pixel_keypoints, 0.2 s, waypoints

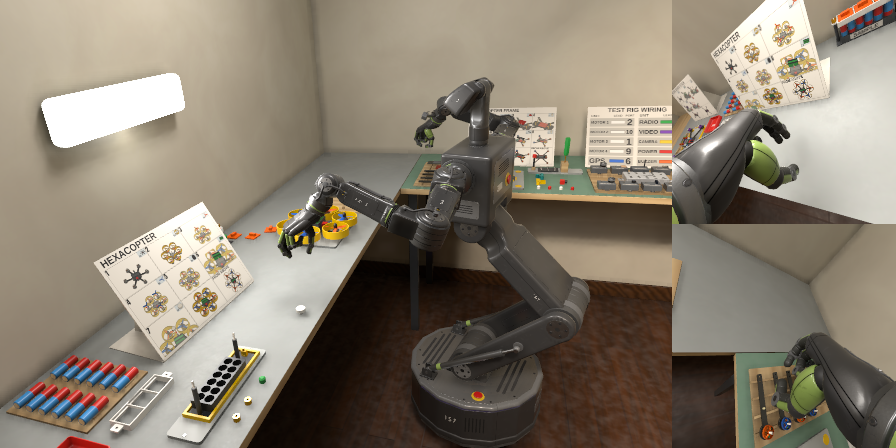R 399 -344 2193, 7 91 40, -59 -29 76, 11, tips 17 29 106, 18 65 108, 6 44 74, -10 40 66, -21 39 59. L -108 79 1412, 6 92 40, 98 -12 13, 42, tips 15 -18 124, 24 -75 125, 6 -75 125, -10 -40 66, -21 -39 59. Base. Camera 1590, -8 -92 -39

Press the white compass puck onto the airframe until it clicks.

R587346500588386502585385498t500500500i499499500m500500499r500500500l500500500 L457491477473546481449553473t500500500i500500500m500500500r500500499l500500499 B500500500
